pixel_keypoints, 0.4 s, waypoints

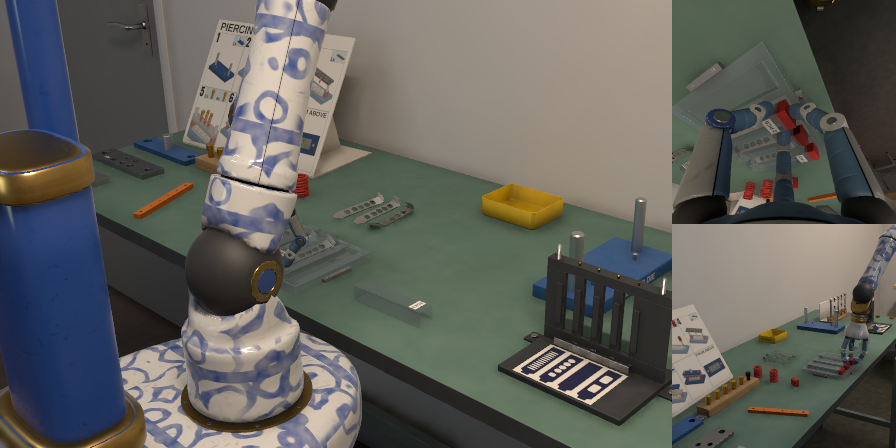R -101 54 1480, 8 85 52, -96 -8 27, 25, tips 0 -22 146, 12 8 148, -21 12 148. Base. Camera 663, -4 -92 -40

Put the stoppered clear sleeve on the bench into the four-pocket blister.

R428453500454551499420547501t500488499i507503499m494505498 B500500500
